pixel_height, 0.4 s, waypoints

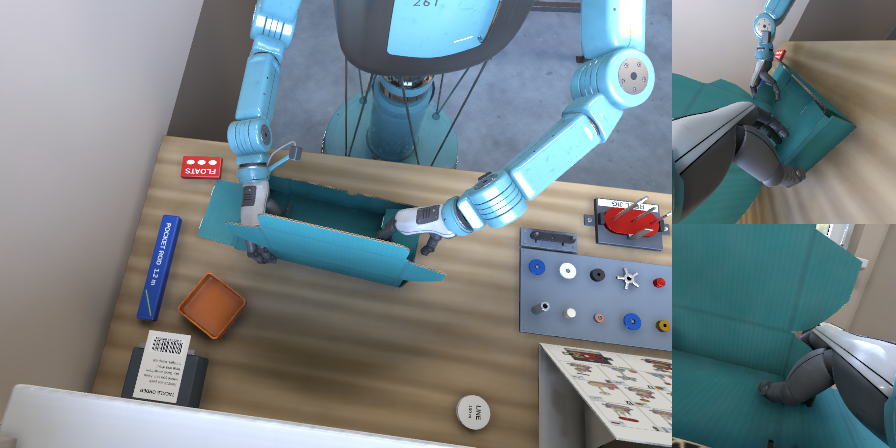R -118 950 290, 40 77 -50, -38 -36 -85, 43, tips 28 21 123, 20 80 125, 4 79 125. L 134 892 270, -7 96 -27, 98 2 -19, 51, tips 15 -14 124, 21 -81 125, 4 -80 125. Base. Camera 969, 0 94 33, 100 0 0

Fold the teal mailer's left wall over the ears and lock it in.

R278247007500500503508t488491501i500498500m500500500 L408248071498505509498t500499500i500504500m500500500 B500500500
